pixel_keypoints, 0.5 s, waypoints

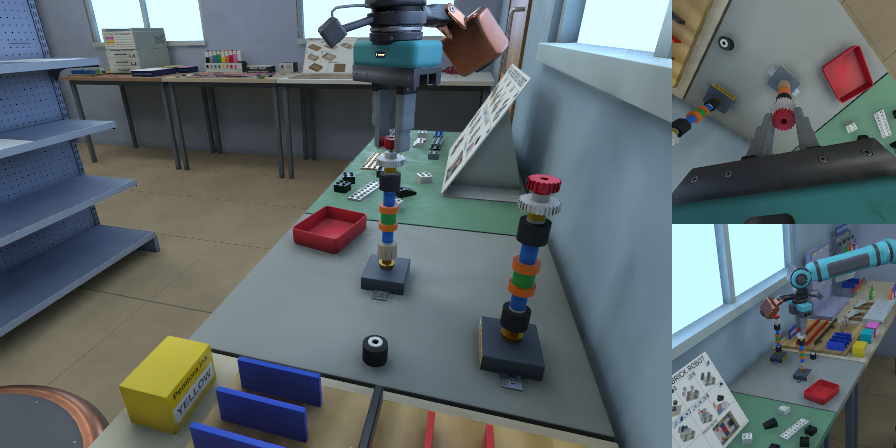R 75 -113 539, 2 90 43, -60 -33 73, 28. Camera 351, -2 -90 -43

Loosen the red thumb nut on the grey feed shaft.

R558224496568369540539374454
